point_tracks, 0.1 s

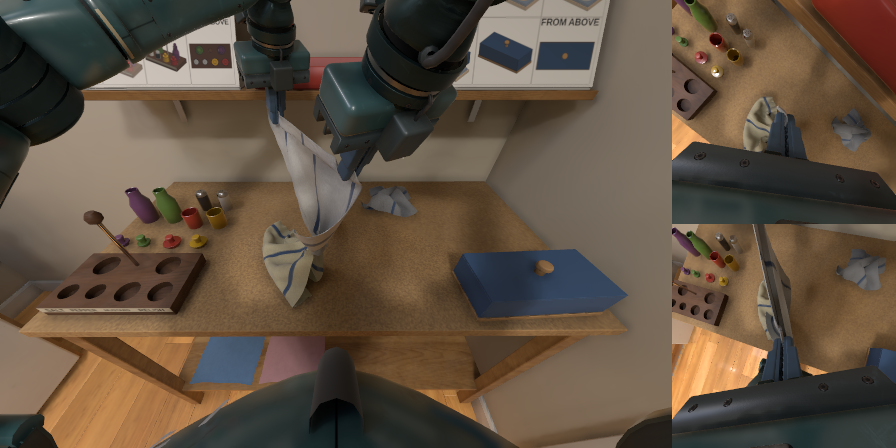R 17 -70 282, -26 35 90, 87 -32 38, 2. L -120 -219 454, -18 49 86, 87 -33 37, 2. Base. Head 0 41. Camera 510, 0 -75 -66
0: (397.8, 78.4, 0.174)
1: (341.4, 169.2, 0.278)
2: (356.1, 165.3, 0.286)
10: (272.1, 46.2, 0.352)
11: (280.9, 114.1, 0.458)
12: (270.5, 115.7, 0.450)
base: (0.000, 0.000, 0.000)
head: (0.001, 0.722)

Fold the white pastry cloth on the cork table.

0: (394.3, 76.8, 0.175)
1: (340.1, 168.9, 0.279)
2: (353.5, 165.1, 0.286)
10: (267.9, 46.4, 0.353)
11: (276.6, 113.7, 0.460)
12: (267.1, 115.2, 0.453)
base: (-0.003, 0.001, -0.009)
